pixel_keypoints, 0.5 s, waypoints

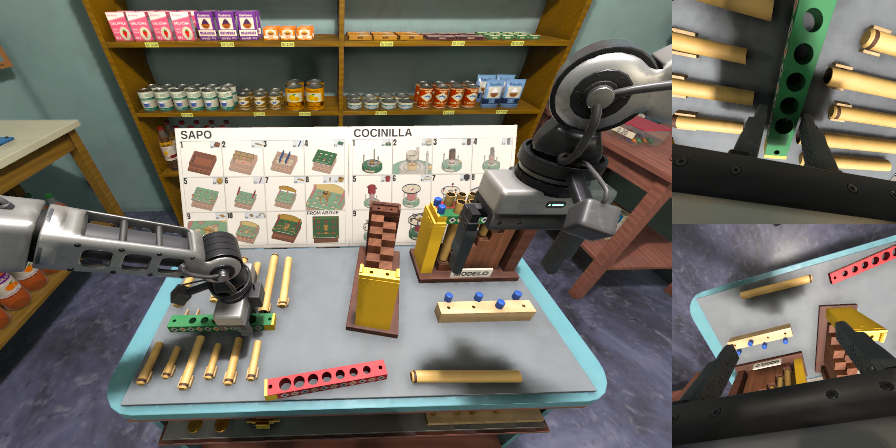R 214 49 367, 0 78 63, -100 0 0, 110. L -178 195 587, 0 70 72, -2 -72 70, 37. Base. Head 0 39. Camera 551, 0 -78 -63

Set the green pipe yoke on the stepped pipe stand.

L398594499414628490411655510 B500500500
